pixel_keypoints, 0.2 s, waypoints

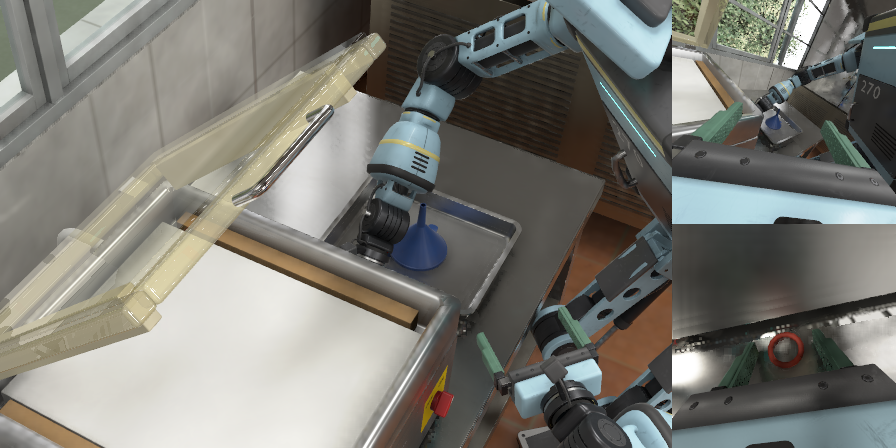R 11 188 1858, -38 93 -1, -88 -36 31, 76. L 260 147 1400, -28 -64 72, 95 -29 11, 110. Camera 2039, 2 -70 -72

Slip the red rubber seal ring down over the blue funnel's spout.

R530564502
